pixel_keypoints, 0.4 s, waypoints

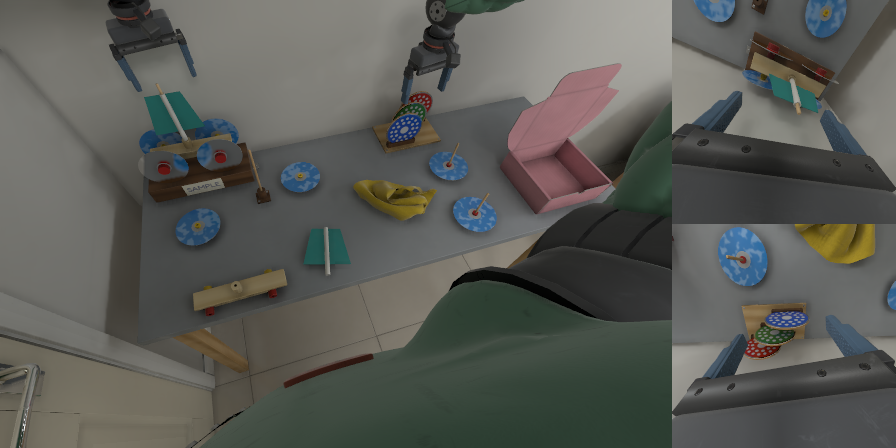R 235 -353 842, 0 54 84, -89 39 -25, 110. L -384 -329 705, 0 54 84, -89 39 -25, 110. Base. Camera 749, 0 -54 -84

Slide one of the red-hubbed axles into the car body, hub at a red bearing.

R599234499606292499567312499 L301193499299292499358269499 B472464524
